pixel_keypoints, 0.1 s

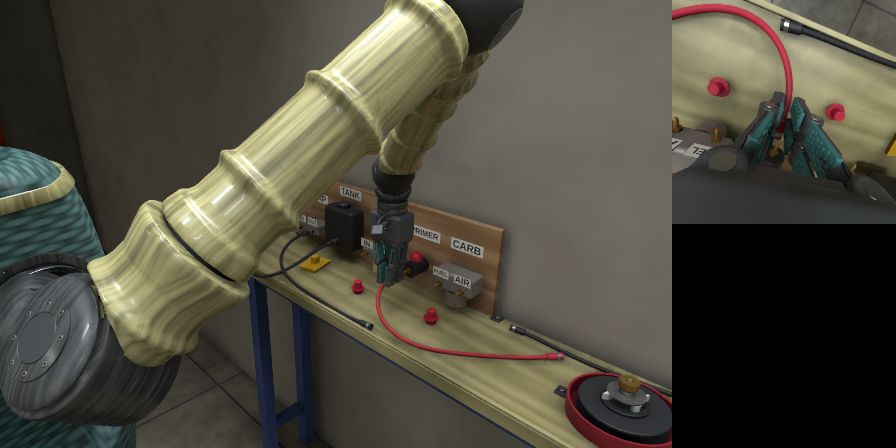R 119 110 1052, 2 93 36, -70 -25 67, 12. Camera 565, -2 -93 -36

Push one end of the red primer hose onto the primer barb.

R554500503556579507549574499
